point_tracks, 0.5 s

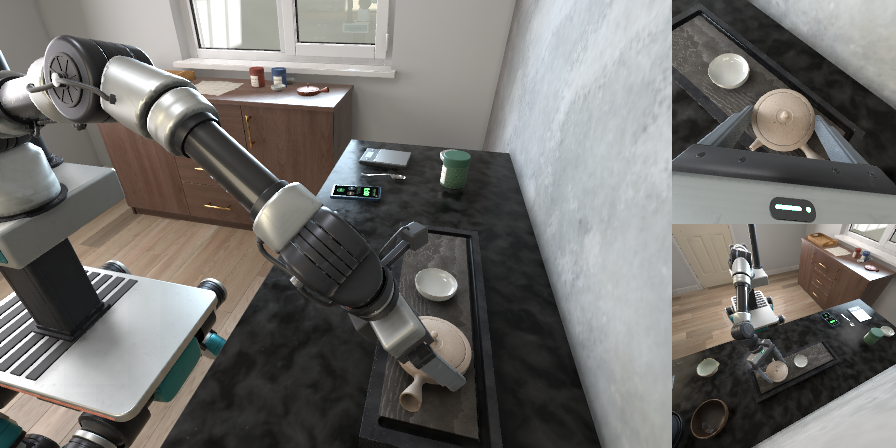R 141 181 546, 56 56 61, 33 53 -78, 112. Camera 525, -1 -83 -56
0: (392.6, 311.5, 0.472)
1: (408.3, 312.7, 0.597)
2: (455.8, 383.3, 0.494)

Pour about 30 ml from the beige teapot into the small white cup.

0: (393.5, 288.5, 0.458)
1: (414.0, 298.1, 0.577)
2: (455.8, 363.4, 0.480)
